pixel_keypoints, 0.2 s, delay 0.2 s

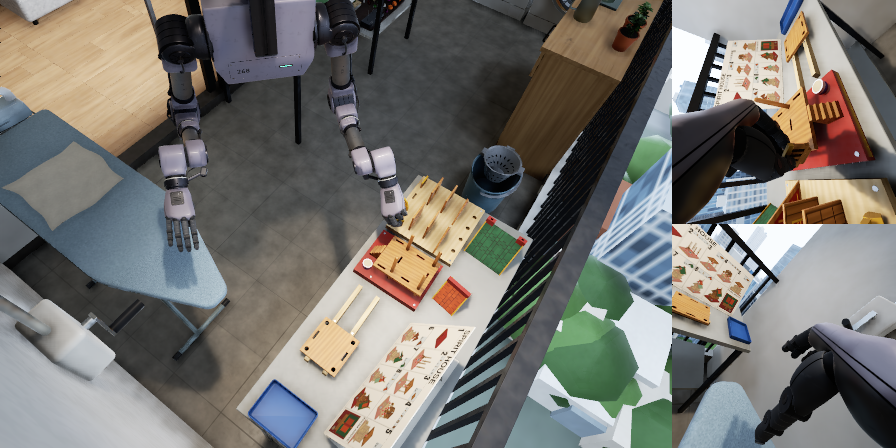R -421 31 1267, -5 82 57, 34 55 -76, 96, tips 15 -12 123, 26 105 124, 5 106 125, -16 106 122, -40 102 103. L 208 -13 1494, 45 53 72, 16 -84 52, 1, tips 16 -38 124, 21 -55 125, 5 -54 125, -12 -43 56, -28 -40 51. Base. Camera 1381, 6 -52 -85

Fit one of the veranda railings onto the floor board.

R349462500353498500357532500t500500500i500500500m500500500r500500500l500500500 L540482487554516479552520483t501489496i499506498m500505497r500501500l500500500 B500500500
